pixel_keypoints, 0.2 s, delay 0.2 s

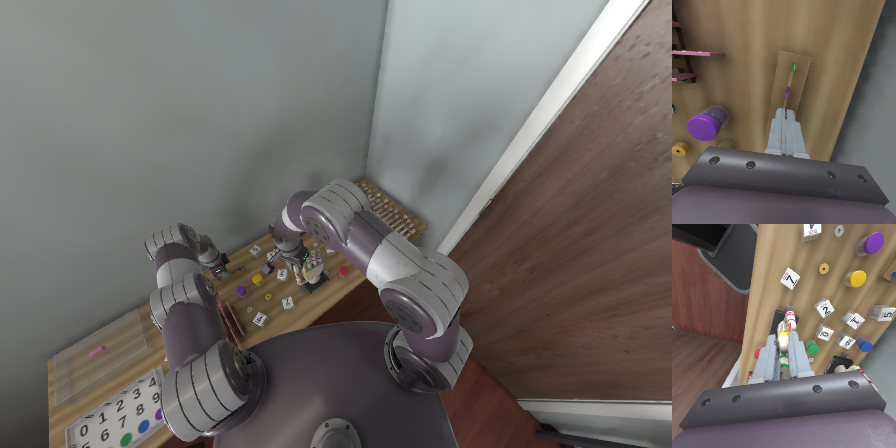R -135 146 761, 0 61 79, -91 -33 25, 16. L -475 212 962, -1 61 79, -52 -68 52, 1. Base. Camera 939, 0 -61 -79

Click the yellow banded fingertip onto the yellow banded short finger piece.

R457518503464551502461545503 L377552500389570498390574503 B500500500
